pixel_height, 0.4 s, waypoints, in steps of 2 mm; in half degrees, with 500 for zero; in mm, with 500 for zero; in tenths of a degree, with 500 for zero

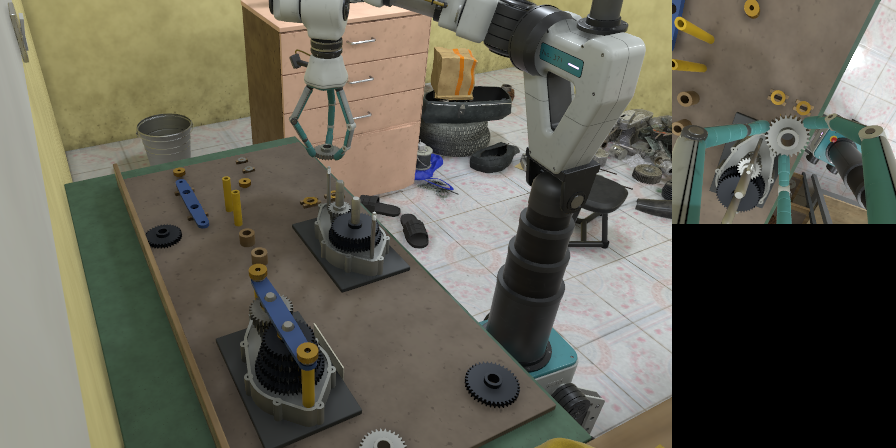R -14 560 1063, 0 100 0, 94 0 34, 48, tips 0 -27 198, 30 17 199, -26 15 199. Base. Camera 1563, 1 57 82, 100 -1 0

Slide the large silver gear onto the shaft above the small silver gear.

R335156518500496500485t500519495i467484489m532487490 B500500500
